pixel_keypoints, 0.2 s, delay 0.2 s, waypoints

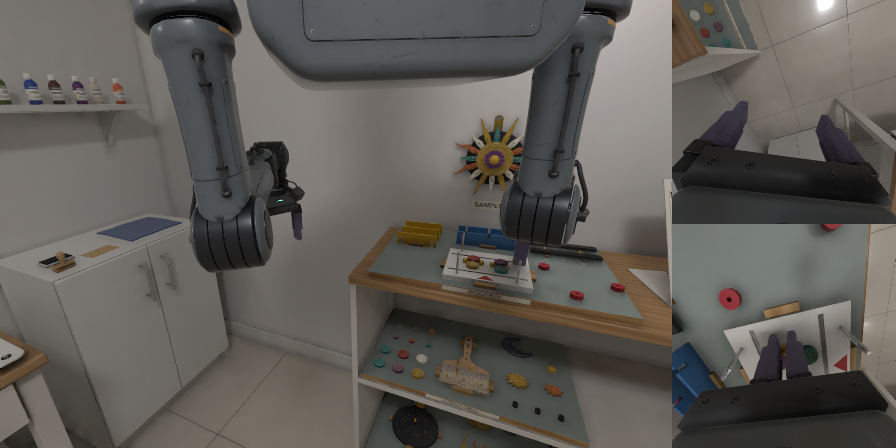R 485 93 861, 5 94 33, -47 32 -82, 12. L -144 39 833, 4 94 33, -82 22 -54, 94. Base. Camera 456, -4 -94 -33

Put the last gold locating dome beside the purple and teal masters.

R684487499677548493677554504 L438453500422530501462513500 B500500500
